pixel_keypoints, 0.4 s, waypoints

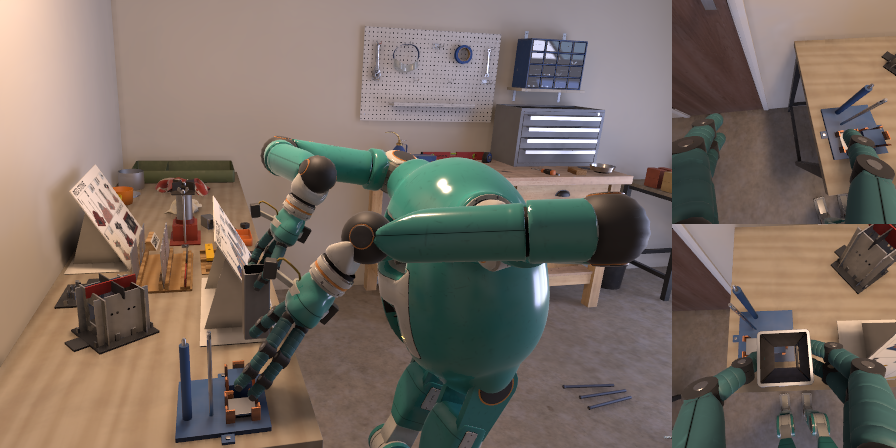R -154 103 1055, -51 85 15, -25 -31 92, 45, tips 0 -30 145, 12 31 146, -12 31 147. L -116 186 760, -68 72 16, -8 -29 95, 126, tips 0 75 145, 12 -74 147, -12 -74 147. Base. Camera 1463, 4 -96 -29

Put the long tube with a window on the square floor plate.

R456558425425649431422630422t500527490i500479494m500478494 L474607500421657500414739500 B500500500
